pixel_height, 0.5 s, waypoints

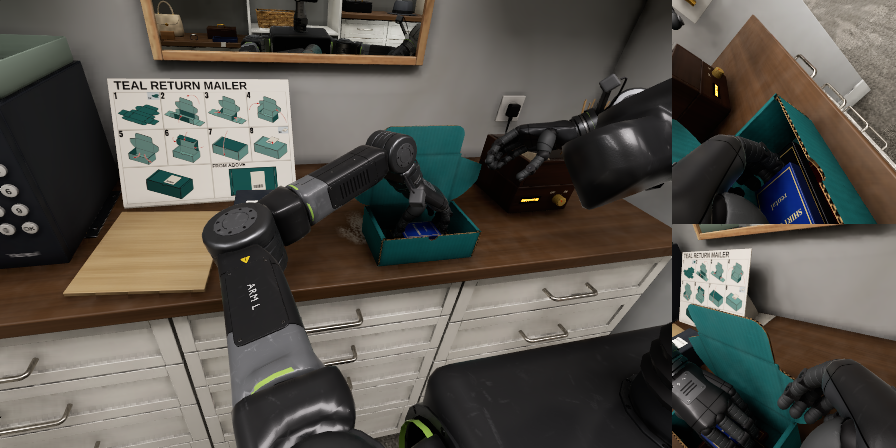R 367 293 645, -61 70 -38, -52 0 85, 57, tips 15 11 124, 21 83 125, 4 83 125, -12 84 121, -28 86 109. L 210 439 610, -3 99 14, -98 0 -22, 84, tips 15 4 125, 21 -95 126, 4 -95 126, -13 -96 121, -27 -89 109. Base. Camera 485, 3 58 82, 100 -6 0

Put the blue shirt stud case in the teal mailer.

R505166192500500500501t500499500i500500500m500499500r500500500l500500500 L419230046500500500508t500503500i500495500m500494500r500494500l500493497 B500500500
